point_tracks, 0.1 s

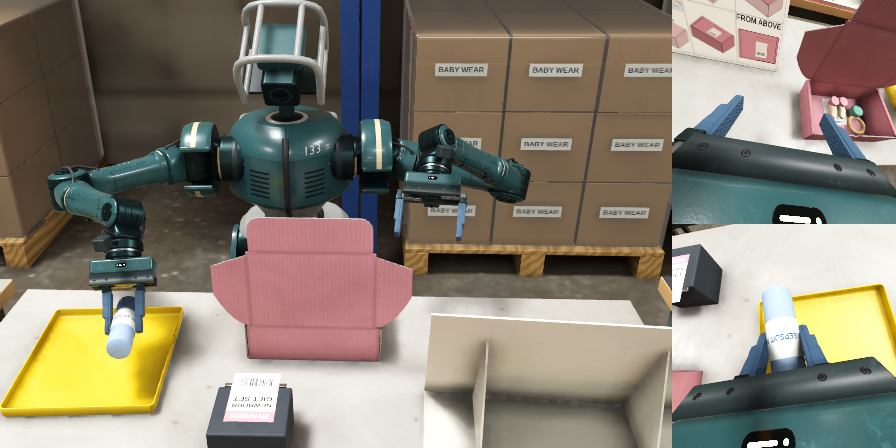R -373 182 1253, 9 96 -28, -99 6 -10, 41. L 178 15 1376, -14 88 -44, -98 -7 17, 107. Base. Camera 827, -1 -89 -45
0: (122.6, 260.0, 1.286)
1: (140.5, 324.8, 1.256)
2: (105.3, 327.5, 1.250)
10: (432.3, 177.4, 1.429)
11: (394.4, 228.1, 1.386)
12: (460.4, 233.1, 1.365)
base: (0.000, 0.000, 0.000)

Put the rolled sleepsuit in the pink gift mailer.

0: (139.0, 237.8, 1.311)
1: (155.1, 301.8, 1.286)
2: (123.4, 303.6, 1.281)
10: (432.3, 177.3, 1.429)
11: (394.4, 228.0, 1.386)
12: (460.4, 233.0, 1.365)
